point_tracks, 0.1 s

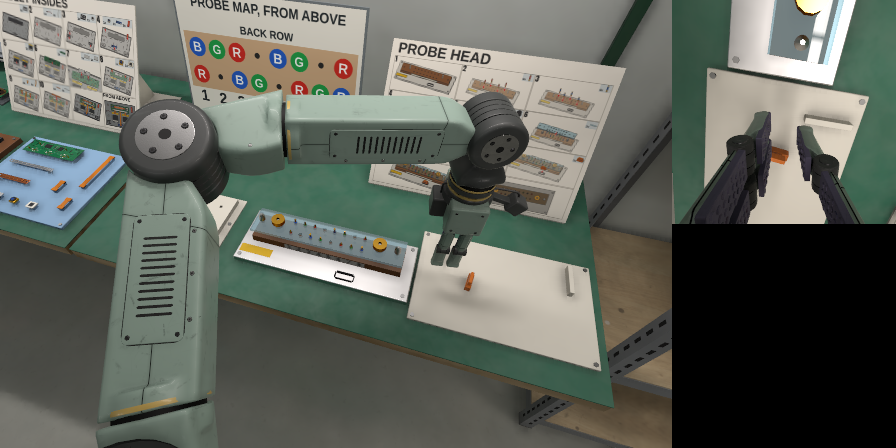R 186 44 648, 0 63 77, 13 -77 63, 22. Base. Camera 621, -1 -63 -77
0: (462.8, 200.8, 0.555)
1: (445.5, 259.2, 0.634)
2: (444.2, 238.9, 0.661)
base: (0.000, 0.000, 0.000)

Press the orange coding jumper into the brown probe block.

0: (470.5, 203.4, 0.553)
1: (455.0, 261.2, 0.633)
2: (447.8, 240.7, 0.659)
